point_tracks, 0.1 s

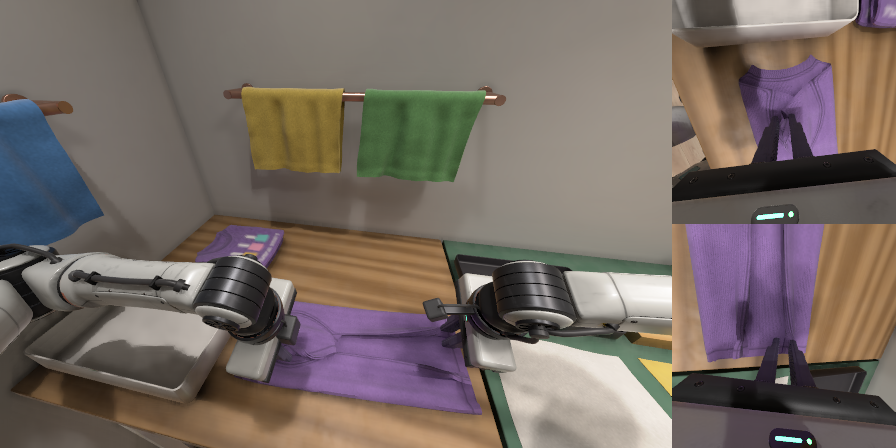R 230 228 460, 6 58 81, 17 -81 56, 18. L -94 239 437, 5 65 76, 18 -75 63, 18. Base. Head 10 35. Camera 1256, 0 -82 -57
0: (473.7, 321.8, 0.362)
1: (449.1, 345.3, 0.449)
2: (447.0, 325.1, 0.470)
10: (269.5, 328.6, 0.345)
11: (289.2, 336.1, 0.449)
12: (282.8, 358.1, 0.424)
base: (0.000, 0.000, 0.000)
head: (0.177, 0.611)

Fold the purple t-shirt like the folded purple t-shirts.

0: (473.5, 320.9, 0.363)
1: (449.3, 345.7, 0.448)
2: (447.1, 325.5, 0.470)
10: (269.7, 327.6, 0.346)
11: (289.2, 336.6, 0.448)
12: (282.7, 358.5, 0.424)
head: (0.179, 0.610)
